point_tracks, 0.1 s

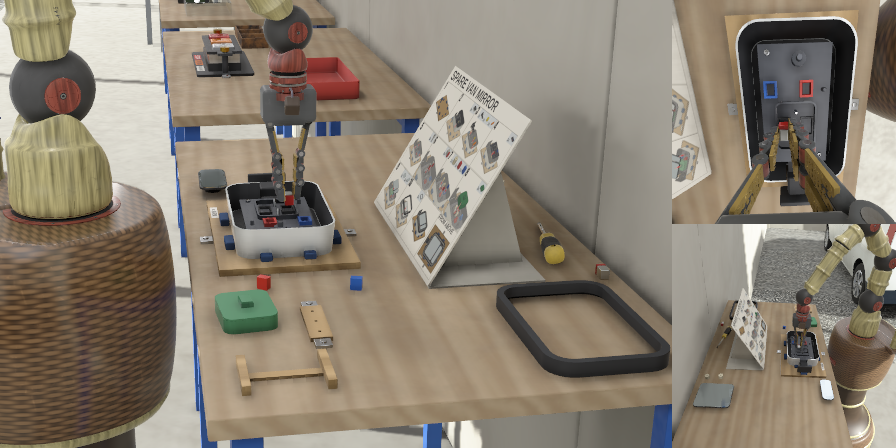R -84 -65 1910, -1 94 33, -99 4 -16, 15. Base. Camera 658, 1 -94 -33
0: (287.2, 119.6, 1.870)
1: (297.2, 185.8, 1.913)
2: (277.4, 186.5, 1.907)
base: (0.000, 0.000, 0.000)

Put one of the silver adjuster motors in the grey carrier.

0: (286.6, 125.2, 1.872)
1: (294.9, 191.1, 1.915)
2: (279.4, 191.8, 1.910)
